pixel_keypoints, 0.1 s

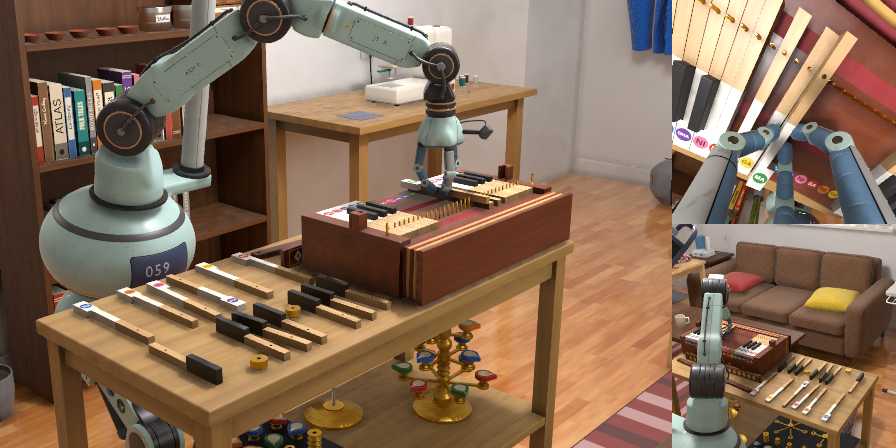R 214 -77 1835, 4 94 33, -69 27 -67, 13, tips 0 -13 147, 13 9 146, -13 9 146. Base. Camera 602, -1 -95 -30

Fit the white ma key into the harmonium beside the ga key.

R603357500611438503595447497t500489499i508504498m492504498 B500500500
